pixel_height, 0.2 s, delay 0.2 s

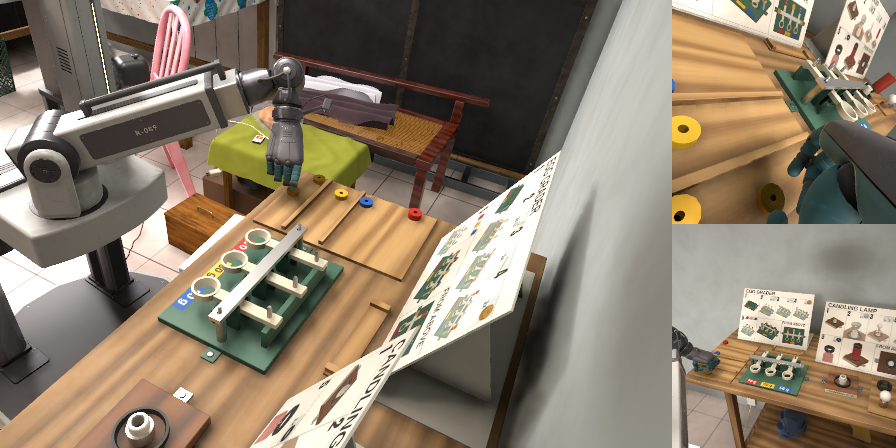R -39 626 935, 0 100 0, 6 0 -100, 17, tips 17 23 104, 17 73 105, 6 37 87, -8 31 79, -18 32 70. Base. Camera 658, 6 61 79, 100 -9 0

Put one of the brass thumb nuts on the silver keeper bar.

R292188021500500500499t500500500i499500500m500500500r500500500l500501500 B500500500
